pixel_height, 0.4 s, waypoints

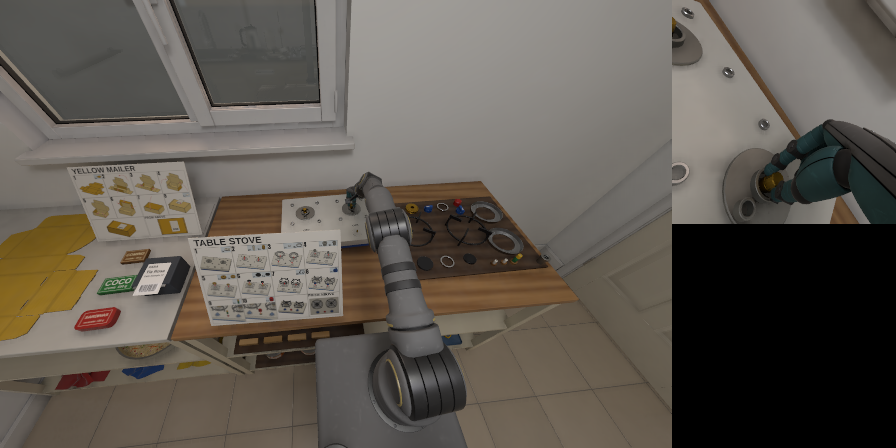R 67 664 694, 0 100 0, -35 0 94, 0, tips 4 32 105, 22 46 106, 5 37 60. Base. Head -6 49. Camera 753, 0 75 66, 100 0 0

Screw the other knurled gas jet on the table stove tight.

R351203089t511507498i496493496m500500500 B500500500
